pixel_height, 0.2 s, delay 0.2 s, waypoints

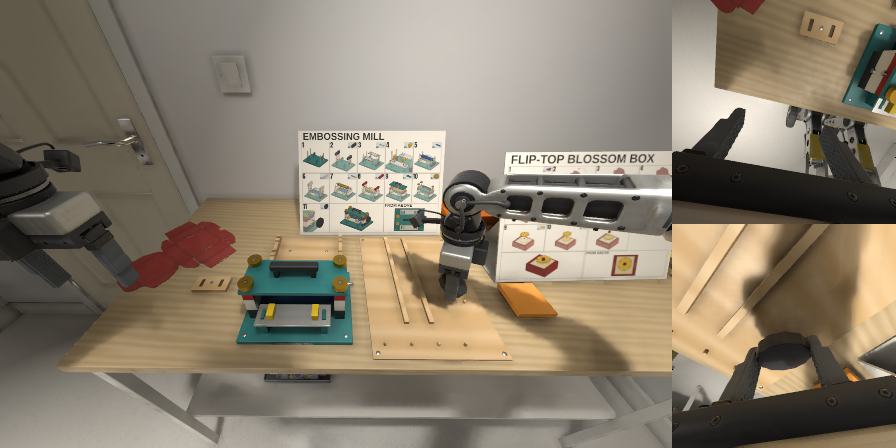R 247 385 299, 16 98 -10, 53 0 85, 54. L -336 244 201, 0 100 0, 100 0 1, 87. Base. Head 0 37. Camera 435, 0 61 80, 100 0 0

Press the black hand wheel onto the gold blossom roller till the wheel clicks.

R437282054515486528490 L091275191 B500500500 E499500
